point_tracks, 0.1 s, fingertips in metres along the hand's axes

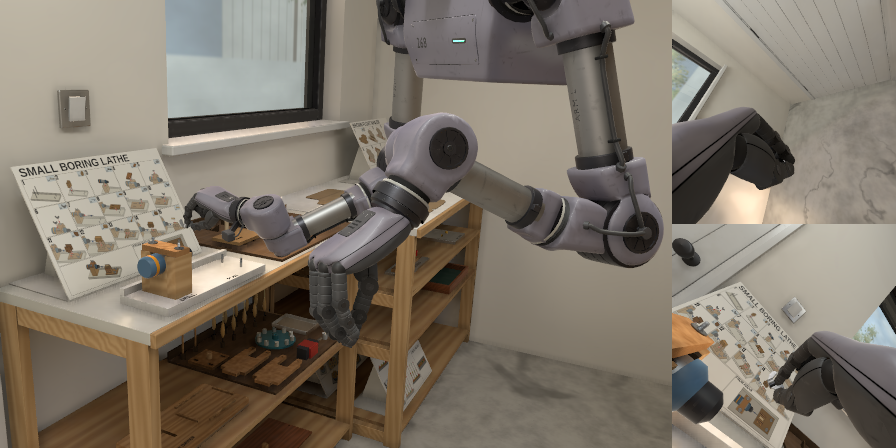R -323 -3 1374, -59 48 65, -59 -81 6, 0, tips 14 39 124, 21 55 125, 5 45 64, -12 43 57, -28 40 51. L 11 117 670, 4 99 10, 96 -6 27, 0, tips 15 -41 124, 21 -51 125, 5 -50 125, -11 -51 122, -29 -52 109. Base. Camera 493, 4 -97 -25
0: (216.8, 194.4, 1.296)
1: (194.4, 225.2, 1.373)
2: (189.4, 218.0, 1.374)
3 thumb: (0.014, 0.039, 0.124)
4 index: (0.021, 0.055, 0.125)
5 middle: (0.005, 0.045, 0.064)
6 ring: (-0.012, 0.043, 0.057)
7 little: (-0.028, 0.040, 0.051)
10: (341.1, 221.3, 0.658)
11: (353.7, 328.6, 0.673)
12: (336.3, 330.6, 0.667)
13 thumb: (0.015, -0.041, 0.124)
14 index: (0.021, -0.051, 0.125)
15 middle: (0.005, -0.050, 0.125)
16 ring: (-0.011, -0.051, 0.122)
17 little: (-0.029, -0.052, 0.109)
base: (0.000, 0.000, 0.000)

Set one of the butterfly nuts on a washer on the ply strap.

0: (206.2, 199.9, 1.244)
1: (180.1, 224.6, 1.325)
2: (174.2, 217.5, 1.321)
3 thumb: (0.017, 0.053, 0.119)
4 index: (0.020, 0.041, 0.119)
5 middle: (0.005, 0.045, 0.063)
6 ring: (-0.012, 0.043, 0.056)
10: (341.2, 221.3, 0.658)
11: (353.8, 328.6, 0.673)
12: (336.4, 330.6, 0.668)
13 thumb: (0.015, -0.044, 0.122)
14 index: (0.021, -0.049, 0.125)
15 middle: (0.005, -0.049, 0.125)
